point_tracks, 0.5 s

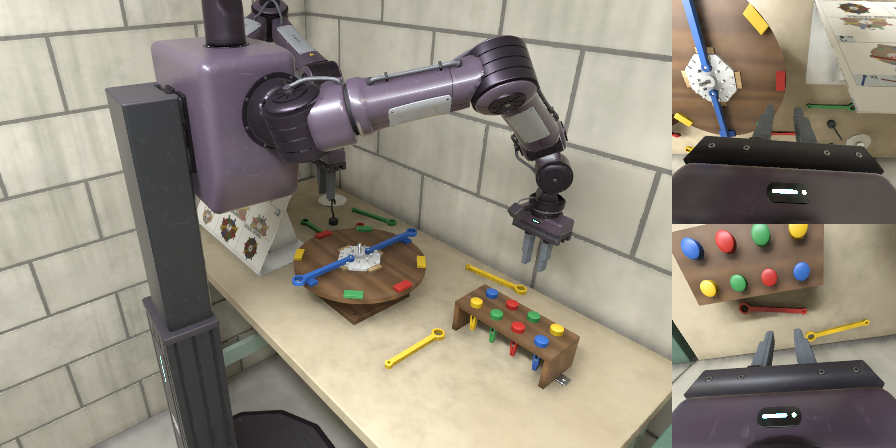R 432 82 1076, 1 88 47, -55 -39 74, 28. L -24 -83 1260, 1 88 47, -56 -39 74, 28. Base. Camera 743, -1 -88 -47
0: (543.7, 211.4, 1.019)
1: (542.6, 265.4, 1.059)
2: (524.0, 255.6, 1.094)
10: (324.5, 145.5, 1.203)
11: (320.6, 187.3, 1.278)
12: (330.7, 193.6, 1.242)
base: (0.000, 0.000, 0.000)

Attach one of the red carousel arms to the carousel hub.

0: (543.5, 211.3, 1.018)
1: (542.4, 265.4, 1.057)
2: (523.8, 255.6, 1.092)
10: (334.8, 151.4, 1.231)
11: (332.3, 191.5, 1.307)
12: (338.7, 198.7, 1.267)
